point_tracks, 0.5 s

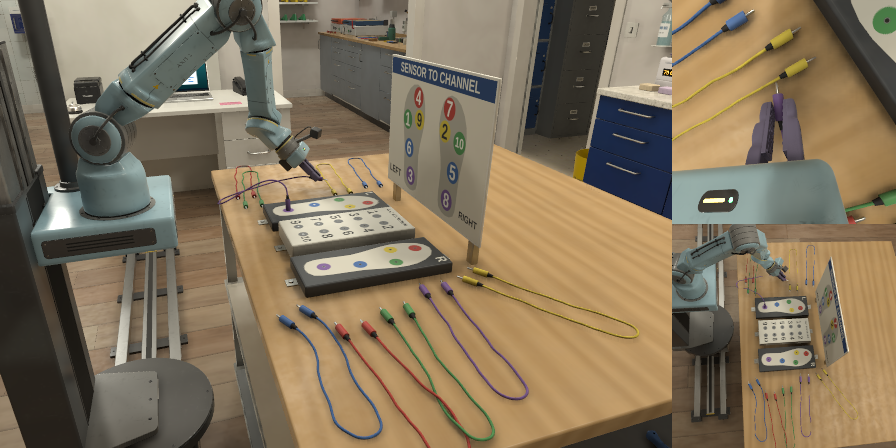R -56 -129 1353, 68 69 24, -9 40 -91, 10. Base. Camera 480, 0 -91 -41
0: (282.4, 142.3, 1.324)
1: (314.7, 173.2, 1.366)
2: (313.3, 176.8, 1.339)
base: (0.000, 0.000, 0.000)

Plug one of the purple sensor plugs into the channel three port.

0: (295.3, 113.3, 1.280)
1: (317.8, 155.0, 1.314)
2: (314.8, 157.0, 1.297)
